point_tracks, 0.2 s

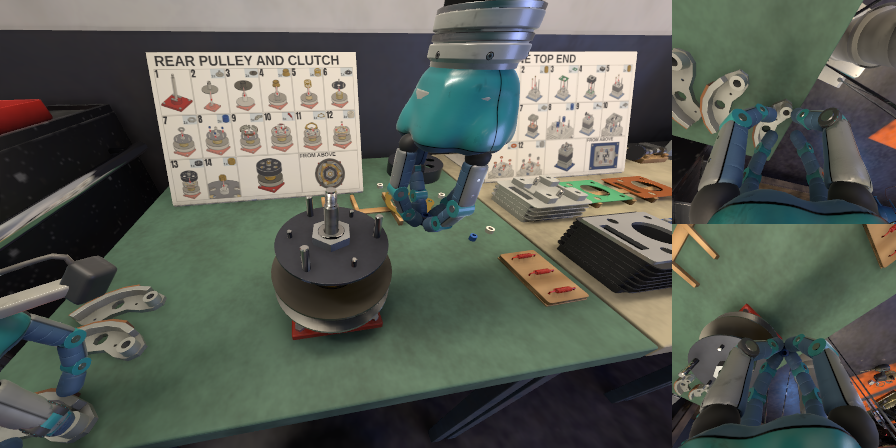R 93 -10 233, 0 79 62, 22 60 -77, 7, tips 0 -10 123, 11 0 123, 0 11 123, -10 0 123. L -236 150 176, 1 80 60, 98 12 -17, 26, tips 0 19 123, 20 0 123, 0 -20 123, -19 0 123. Base. Head -9 38. Camera 271, 0 -79 -62
0: (466.7, 75.2, 0.159)
1: (418.2, 206.0, 0.243)
2: (432.1, 220.9, 0.222)
3: (0.000, -0.010, 0.123)
4: (0.011, 0.000, 0.123)
5: (0.000, 0.011, 0.123)
6: (-0.010, 0.000, 0.123)
10: (-176.4, 339.2, 0.104)
11: (56.4, 421.4, 0.172)
12: (13.1, 405.7, 0.180)
13: (0.000, 0.019, 0.123)
14: (0.020, 0.000, 0.123)
15: (0.000, -0.020, 0.123)
16: (-0.019, 0.000, 0.123)
base: (0.000, 0.000, 0.000)
head: (-0.163, 0.664)

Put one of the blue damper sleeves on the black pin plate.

0: (408.5, 41.5, 0.162)
1: (381.8, 183.5, 0.244)
2: (389.4, 192.6, 0.229)
3: (0.000, -0.005, 0.121)
4: (0.002, 0.000, 0.118)
5: (0.000, 0.002, 0.118)
6: (-0.002, 0.000, 0.119)
10: (-176.5, 339.1, 0.104)
11: (56.5, 421.5, 0.172)
12: (12.8, 405.7, 0.180)
13: (0.000, 0.020, 0.123)
16: (-0.020, 0.000, 0.123)
